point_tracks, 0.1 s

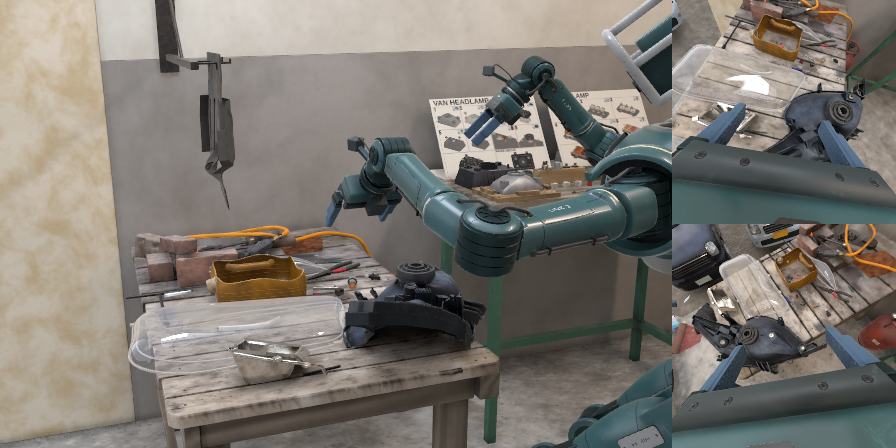R 328 -209 1766, -68 70 20, 2 -25 97, 110. L 40 -14 1452, -27 51 82, 93 -9 36, 102. Base. Camera 694, -2 -97 -26
0: (509.3, 98.3, 1.743)
1: (477.0, 139.2, 1.704)
2: (468.3, 131.6, 1.829)
10: (374.5, 182.1, 1.353)
11: (383.8, 213.2, 1.474)
12: (326.6, 218.8, 1.430)
base: (0.000, 0.000, 0.000)

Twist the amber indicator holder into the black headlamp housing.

0: (509.1, 98.4, 1.743)
1: (476.8, 139.3, 1.704)
2: (468.1, 131.7, 1.830)
10: (374.3, 182.3, 1.354)
11: (383.6, 213.3, 1.474)
12: (326.3, 219.0, 1.430)
base: (0.008, -0.036, 0.080)
